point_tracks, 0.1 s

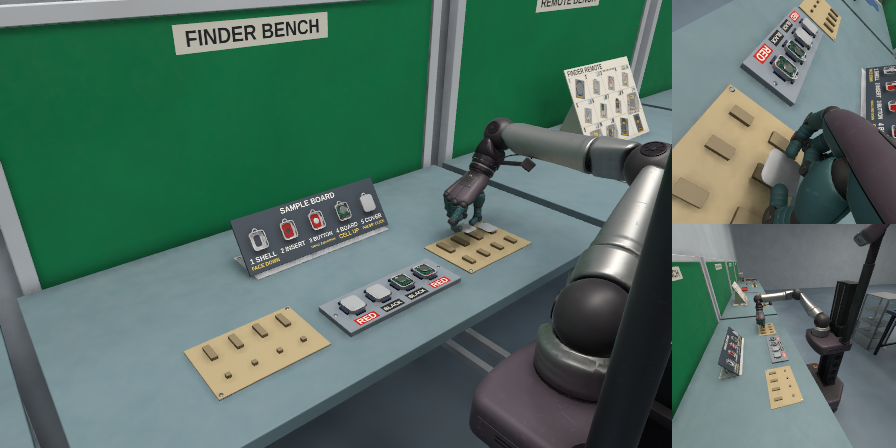R 305 13 1246, 1 89 46, -79 29 -54, 17, tips 17 24 106, 17 68 108, 6 44 67, -10 40 59, -21 40 54. Base. Camera 625, -1 -89 -46
0: (468.8, 181.9, 1.191)
1: (468.6, 226.4, 1.256)
2: (458.4, 231.0, 1.237)
3: (0.017, 0.024, 0.106)
4: (0.017, 0.068, 0.108)
5: (0.006, 0.044, 0.067)
6: (-0.010, 0.040, 0.059)
7: (-0.021, 0.040, 0.054)
base: (0.000, 0.000, 0.000)

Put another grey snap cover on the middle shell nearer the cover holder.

0: (452.9, 186.6, 1.140)
1: (451.4, 233.7, 1.201)
2: (444.8, 236.6, 1.190)
3: (0.017, 0.027, 0.105)
4: (0.017, 0.064, 0.106)
5: (0.006, 0.044, 0.065)
6: (-0.010, 0.041, 0.058)
7: (-0.021, 0.041, 0.052)
